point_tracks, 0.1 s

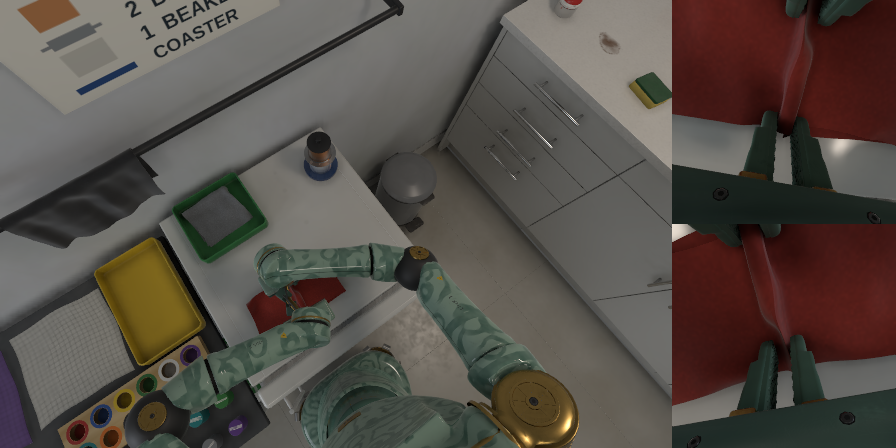R -120 156 927, 2 33 94, -86 49 -16, 13. L -71 233 902, -10 13 99, 86 -49 16, 14. Base. Camera 1795, 0 -31 -95
0: (281.8, 273.1, 0.814)
1: (294.6, 279.1, 0.930)
2: (283.6, 285.6, 0.925)
10: (308.4, 320.7, 0.784)
11: (312.7, 310.7, 0.905)
12: (301.2, 317.7, 0.899)
base: (0.000, 0.000, 0.000)

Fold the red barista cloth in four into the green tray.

0: (281.9, 273.2, 0.818)
1: (293.9, 279.9, 0.933)
2: (285.0, 285.1, 0.928)
10: (308.3, 320.7, 0.787)
11: (311.5, 311.5, 0.907)
12: (302.4, 317.0, 0.903)
